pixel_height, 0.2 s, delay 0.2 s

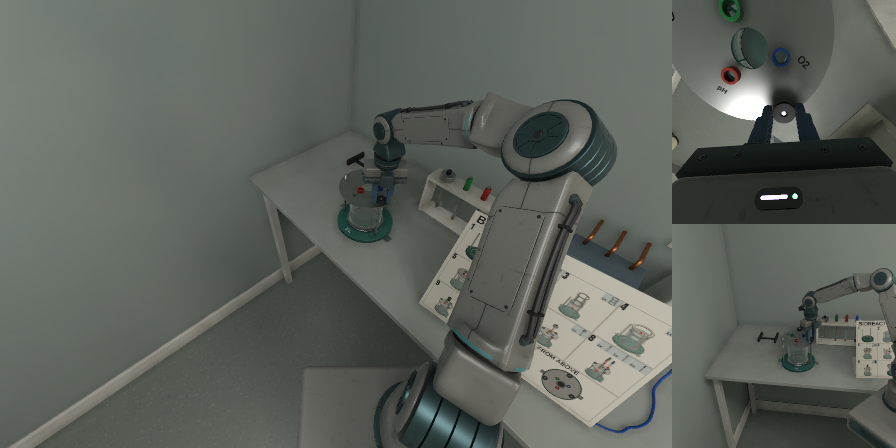R 132 549 597, 1 100 0, 100 -1 -4, 29. Base. Camera 734, 0 74 67, 100 0 0

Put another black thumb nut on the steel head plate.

R381198184502600500494
